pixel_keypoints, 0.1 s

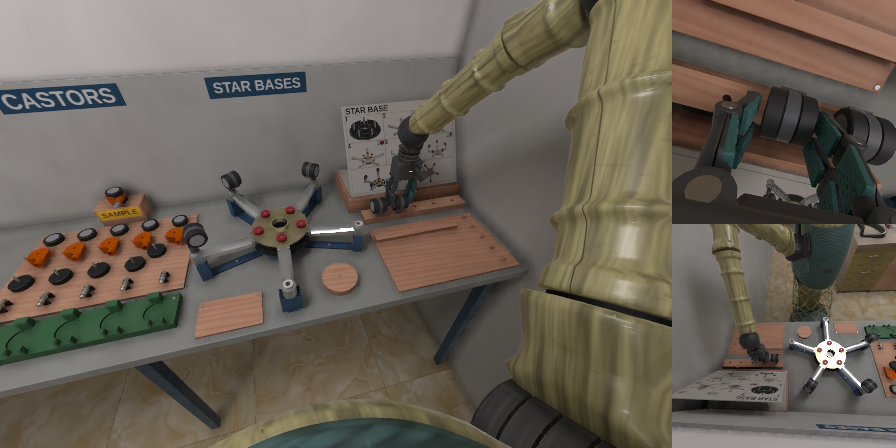R 215 -93 918, -1 72 70, -97 16 -17, 56. Base. Head -24 42. Camera 624, 0 -75 -66

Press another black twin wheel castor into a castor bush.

R568420516571462514551467515 B500500500 E501500
